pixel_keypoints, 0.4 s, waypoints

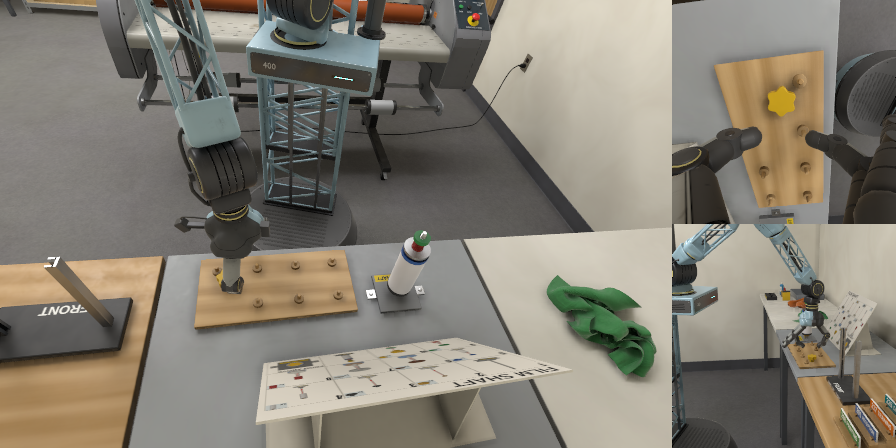R -203 93 721, -11 64 76, 1 -76 65, 54, tips 0 -40 162, 30 124 157, 0 38 165, -30 124 157. Base. Camera 701, 11 -65 -75

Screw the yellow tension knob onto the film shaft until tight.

R383531538388601533395558532t500500500i500500500m500500500r500500500 B500500500
